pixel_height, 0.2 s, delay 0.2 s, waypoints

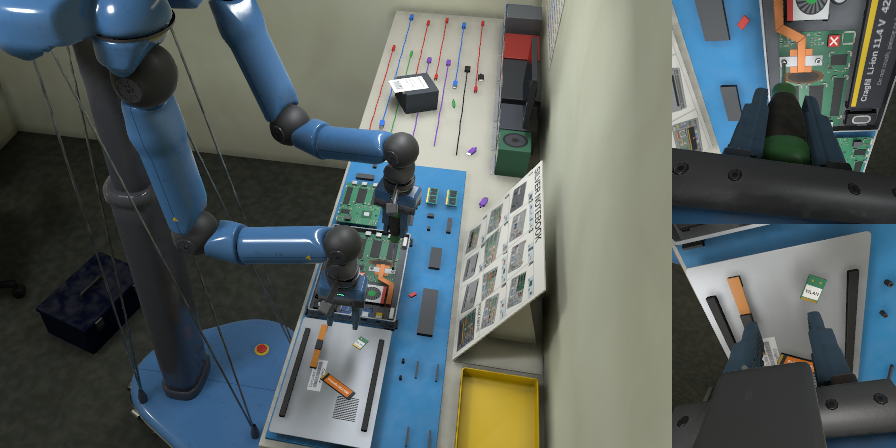R 3 1148 964, 0 100 0, 98 0 -20, 44. L 127 1091 1189, 0 100 0, -91 0 41, 30. Base. Camera 1259, -1 67 74, 100 1 0

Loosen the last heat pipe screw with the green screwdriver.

R342319110500500500500 L394228166500375500490 B500500500
